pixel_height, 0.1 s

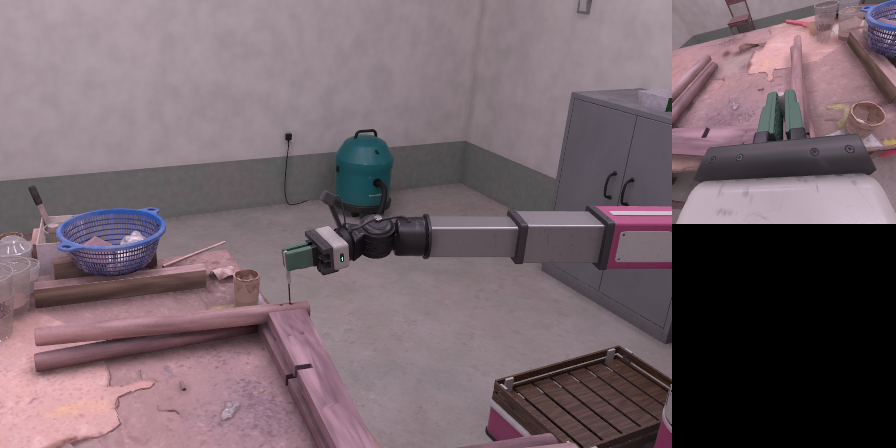R -60 543 1163, -91 12 -41, -41 0 91, 7. Camera 707, 2 37 93, 100 -5 0

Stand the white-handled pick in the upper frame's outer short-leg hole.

R282259163507500484493
